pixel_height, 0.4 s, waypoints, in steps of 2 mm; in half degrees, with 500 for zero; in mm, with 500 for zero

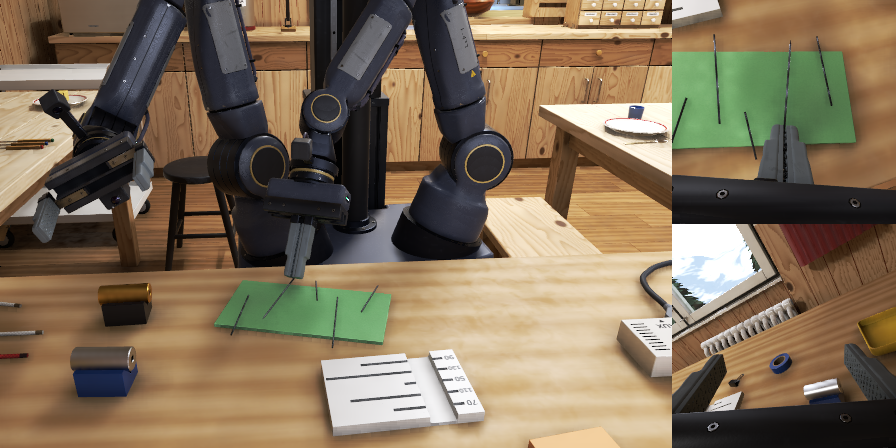R -268 238 576, 28 7 -96, -88 41 -23, 110. L -56 376 680, -17 79 -58, -96 0 28, 1. Camera 1206, 0 41 91, 100 0 0

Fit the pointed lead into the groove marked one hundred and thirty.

R091203484500500500500 L319266431476543513502
